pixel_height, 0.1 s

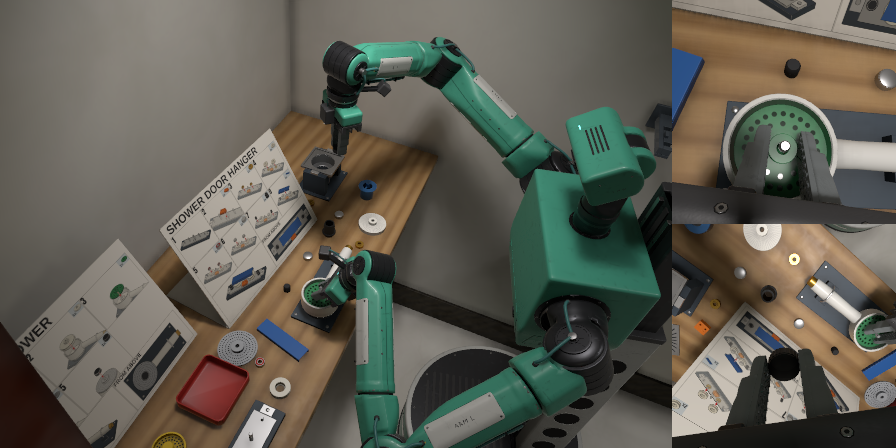R 46 758 969, -1 100 0, 41 0 -91, 25. L 16 1032 758, -52 80 29, 48 -1 88, 23. Camera 1100, 4 72 69, 100 -5 0

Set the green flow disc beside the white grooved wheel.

R338144343500500500475 L320288078500500500478
